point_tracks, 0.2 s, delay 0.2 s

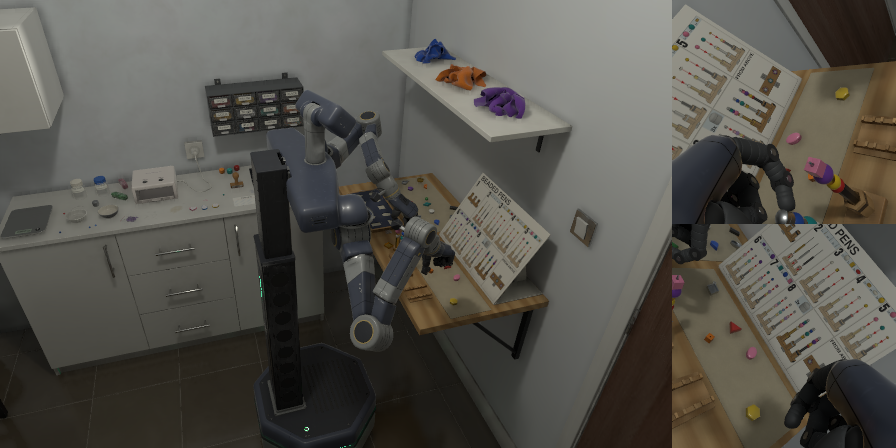R 294 139 1550, 0 82 57, 70 -41 59, 13, tips 17 27 106, 18 66 108, 6 43 74, -10 40 66, -21 39 59. L 241 26 1800, 0 82 57, -92 -23 33, 0, tips 11 -37 106, 25 -57 109, 7 -44 73, -10 -41 65, -22 -39 59. Base. Camera 2062, 0 -82 -57
0: (435.8, 236.8, 1.482)
1: (428.2, 271.0, 1.540)
2: (434.5, 266.0, 1.560)
3: (0.017, 0.027, 0.106)
4: (0.018, 0.066, 0.108)
5: (0.006, 0.043, 0.074)
6: (-0.010, 0.040, 0.066)
7: (-0.021, 0.039, 0.059)
10: (405.7, 201.6, 1.732)
11: (400.3, 229.6, 1.803)
12: (405.8, 230.9, 1.797)
13: (0.011, -0.037, 0.106)
14: (0.025, -0.057, 0.109)
15: (0.007, -0.044, 0.073)
16: (-0.010, -0.041, 0.065)
17: (-0.022, -0.039, 0.059)
base: (0.000, 0.000, 0.000)

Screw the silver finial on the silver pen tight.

0: (435.9, 236.8, 1.482)
1: (428.3, 271.0, 1.541)
2: (434.6, 266.0, 1.560)
5: (0.006, 0.044, 0.073)
10: (405.8, 201.8, 1.733)
11: (400.1, 229.7, 1.805)
12: (406.0, 231.1, 1.797)
13: (0.008, -0.034, 0.106)
14: (0.027, -0.059, 0.108)
17: (-0.021, -0.039, 0.059)
